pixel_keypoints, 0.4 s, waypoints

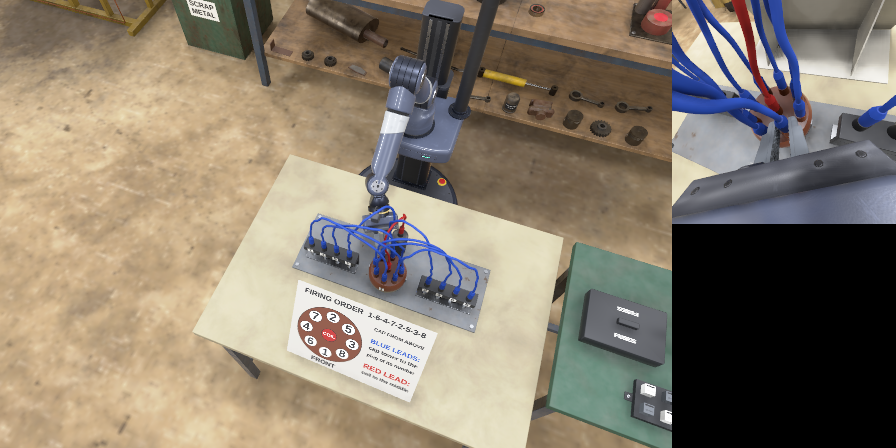R 154 86 1536, 11 95 29, -99 13 -4, 15. Base. Camera 1529, -3 -49 -87

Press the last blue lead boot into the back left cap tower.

R542486503548538503542539503 B500500500
